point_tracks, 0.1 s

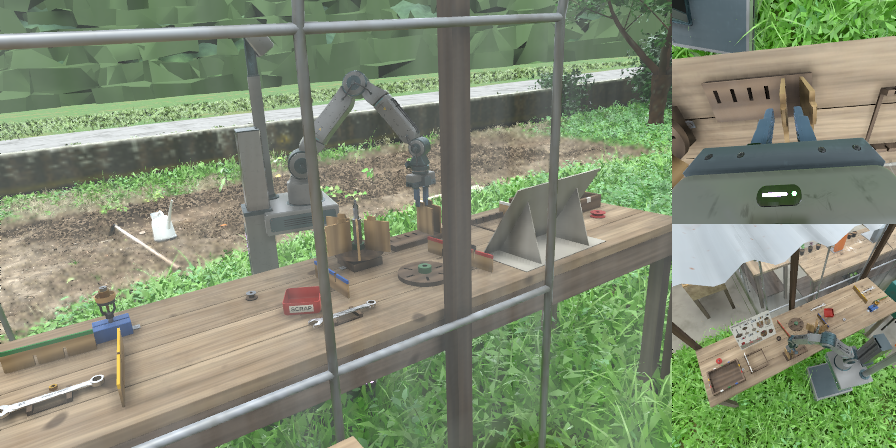R 341 -84 1959, 9 95 29, 87 -21 44, 28. Base. Camera 1464, -9 -95 -29
0: (419.5, 172.3, 1.924)
1: (415.8, 203.1, 1.949)
2: (425.4, 200.7, 1.970)
base: (0.000, 0.000, 0.000)

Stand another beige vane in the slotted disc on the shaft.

0: (419.6, 175.2, 1.927)
1: (415.9, 205.8, 1.952)
2: (425.5, 203.4, 1.973)
